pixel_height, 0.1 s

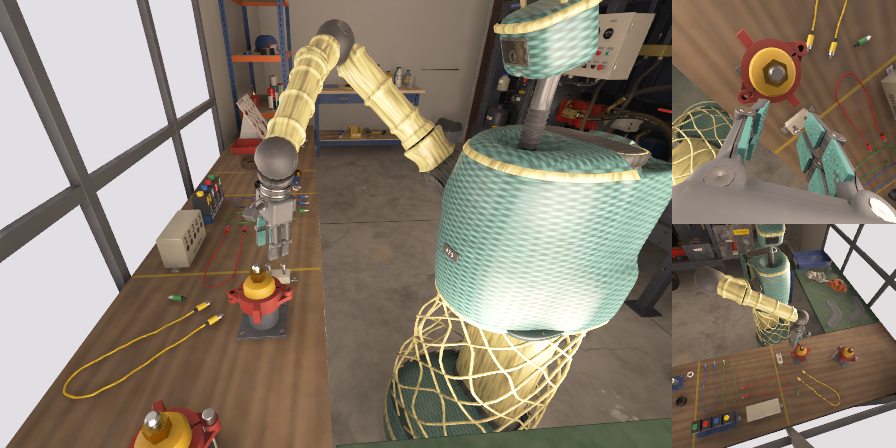R -154 441 648, -15 98 10, -62 -17 77, 49. Base. Camera 651, 0 51 86, 100 -1 0

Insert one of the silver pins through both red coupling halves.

R276240192486525511500 B500500500
